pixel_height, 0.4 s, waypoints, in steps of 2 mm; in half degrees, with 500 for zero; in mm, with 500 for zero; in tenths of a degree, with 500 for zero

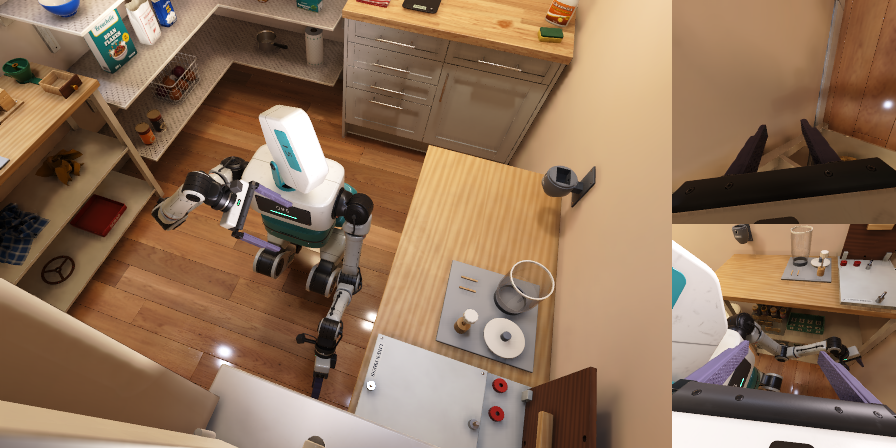R -154 962 575, 73 68 -3, -20 17 -96, 128. L -66 1429 196, -19 76 -62, 3 63 77, 62. Base. Camera 1982, 0 86 52, 100 0 0

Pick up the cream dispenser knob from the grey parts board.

R280225510 L313388352469493504500 B500500500
